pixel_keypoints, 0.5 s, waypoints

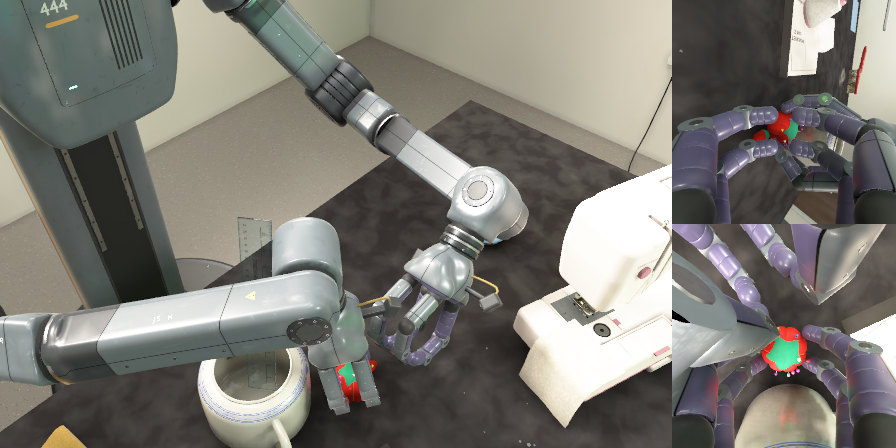R 25 224 860, 22 69 69, 14 67 -72, 46, tips 22 -32 176, 22 33 176, -22 33 176, -22 -33 176. L 83 193 844, -51 86 2, -50 -28 -82, 14, tips 22 17 156, 22 -16 156, -22 -16 156, -22 17 156. Camera 802, 0 -71 -71

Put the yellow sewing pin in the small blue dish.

R498656500513701496519750504t500505500i500492499m500493499r500507499 L593604500547708503556711498t500499499i500500500m500500500r500500500
